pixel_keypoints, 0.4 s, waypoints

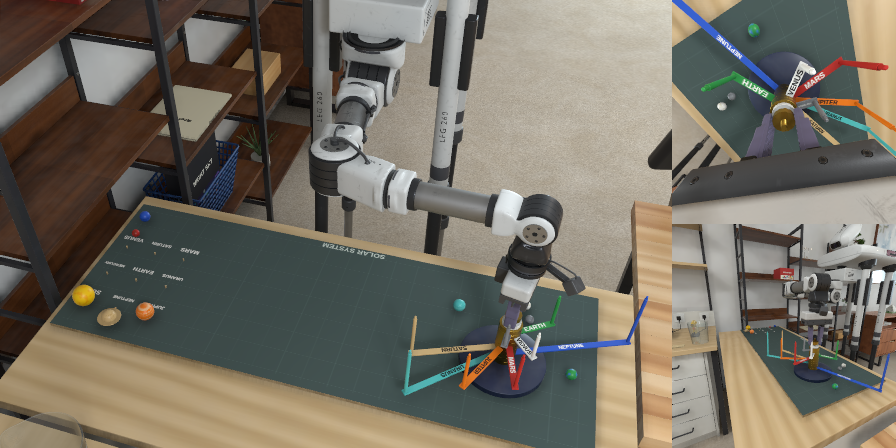R 317 161 1234, 0 75 67, -48 58 -66, 28. Base. Camera 1086, 0 -75 -66

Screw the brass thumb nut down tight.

R689563499682632488670634511 B500500500
